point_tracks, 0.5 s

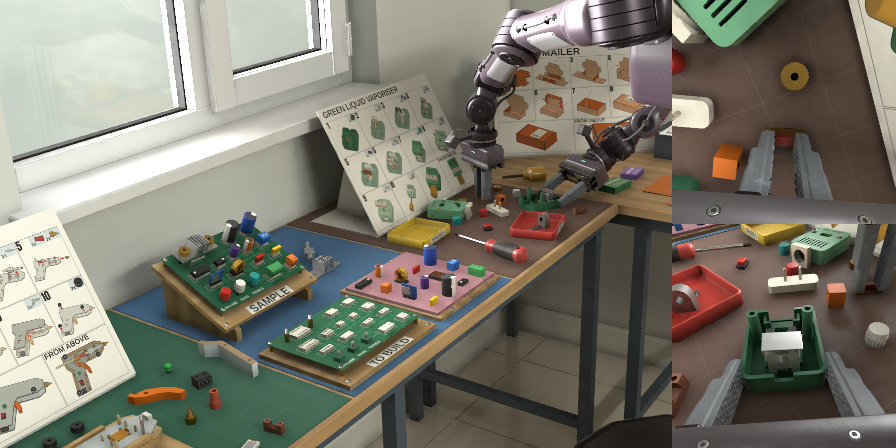R 500 -63 2105, -78 60 -18, -42 -29 86, 65. L 346 -72 2151, 7 93 35, -42 -29 86, 15. Base. Camera 1478, -6 -93 -36
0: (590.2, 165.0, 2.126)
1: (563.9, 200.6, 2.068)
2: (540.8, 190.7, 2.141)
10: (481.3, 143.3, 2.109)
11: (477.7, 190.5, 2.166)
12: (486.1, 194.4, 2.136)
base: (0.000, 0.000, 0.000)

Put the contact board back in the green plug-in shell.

0: (590.1, 165.1, 2.126)
1: (562.5, 200.3, 2.073)
2: (542.1, 191.6, 2.138)
10: (481.7, 129.4, 2.095)
11: (479.8, 178.0, 2.146)
12: (484.6, 180.2, 2.129)
